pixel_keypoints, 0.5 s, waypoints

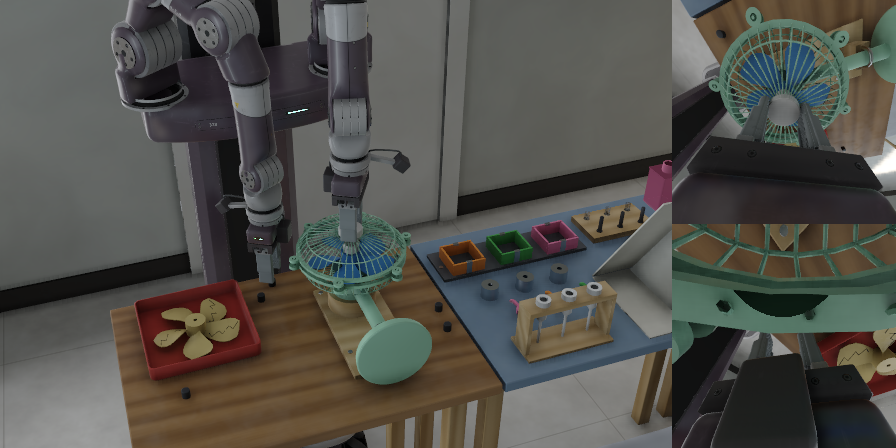R -130 89 1677, 3 82 57, -21 56 -80, 38. L 28 5 1532, 2 82 57, -20 56 -80, 42. Base. Camera 1792, -3 -83 -56

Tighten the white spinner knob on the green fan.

R429492500 L513424504512521506518497501 B501499500
